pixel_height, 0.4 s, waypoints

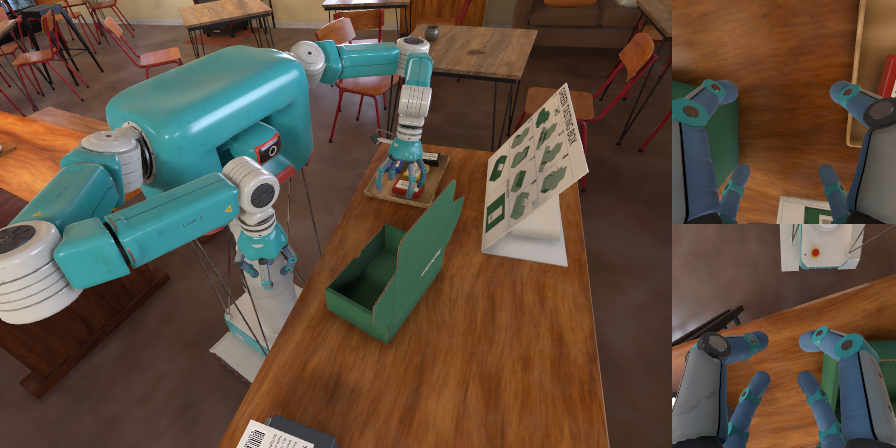R -173 546 480, -7 100 5, 99 6 10, 39, tips 0 -26 123, 26 0 123, 0 26 123, -27 0 123. L 118 607 806, -16 96 -23, -28 18 94, 98, tips 0 56 123, 56 0 123, 0 -56 123, -56 0 123. Base. Camera 719, -6 67 74, 100 8 0

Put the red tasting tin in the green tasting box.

R268270173500500500499i500500500m500500500r500500500 L408164101527496482501t500500500i500500500m500500500r499500500
